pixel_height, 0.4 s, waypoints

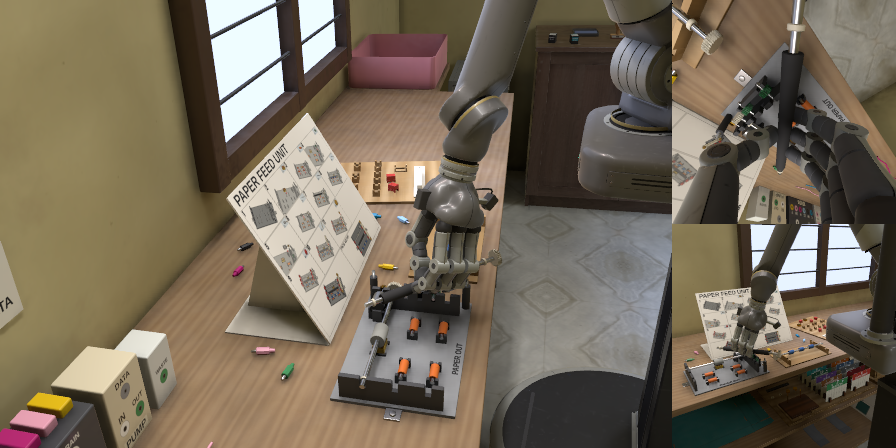R 122 590 920, -26 95 -16, 47 -3 -88, 12, tips 0 -18 175, 30 14 177, 0 17 178, -30 14 177. Base. Camera 686, -3 46 89, 100 6 0

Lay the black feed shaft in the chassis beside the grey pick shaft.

R414299090498436500488t500521490i500490496m500487495r500490496 B500500500
